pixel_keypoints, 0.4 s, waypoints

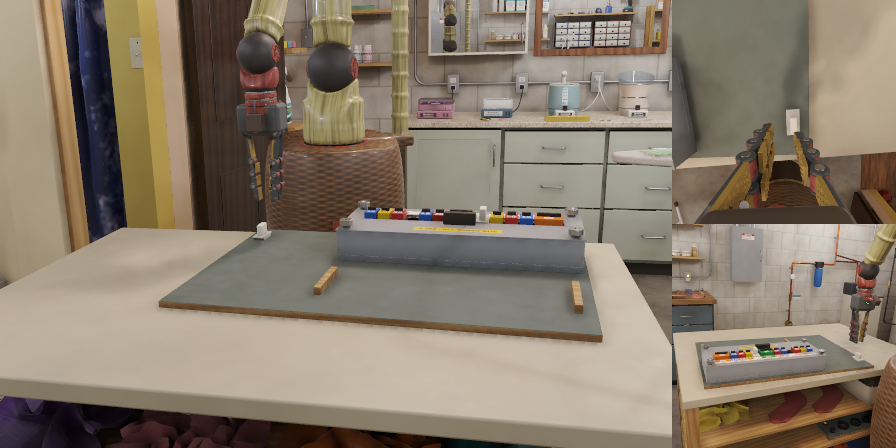R -144 -70 1463, 4 97 25, -96 -3 27, 26. Camera 410, -3 -97 -25

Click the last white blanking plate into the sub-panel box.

R420385508432470508414468507
